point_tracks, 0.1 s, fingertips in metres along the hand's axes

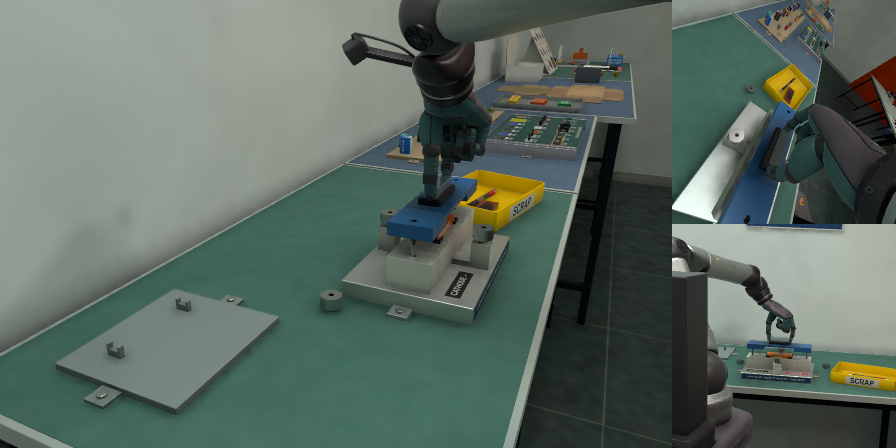R 137 -57 734, 0 93 36, 44 -33 84, 40, tips 15 8 125, 15 80 125, 6 45 63, -10 43 56, -22 42 51. Camera 346, 0 -93 -36
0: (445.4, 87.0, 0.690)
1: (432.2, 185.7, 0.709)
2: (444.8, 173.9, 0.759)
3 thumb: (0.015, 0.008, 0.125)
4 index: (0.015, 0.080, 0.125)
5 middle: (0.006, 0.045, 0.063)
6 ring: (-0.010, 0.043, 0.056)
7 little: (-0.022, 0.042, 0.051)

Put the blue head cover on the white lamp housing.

0: (444.3, 87.4, 0.691)
1: (432.8, 184.4, 0.717)
2: (442.3, 175.6, 0.754)
3 thumb: (0.016, 0.033, 0.122)
4 index: (0.017, 0.054, 0.120)
5 middle: (0.006, 0.044, 0.063)
7 little: (-0.022, 0.041, 0.051)
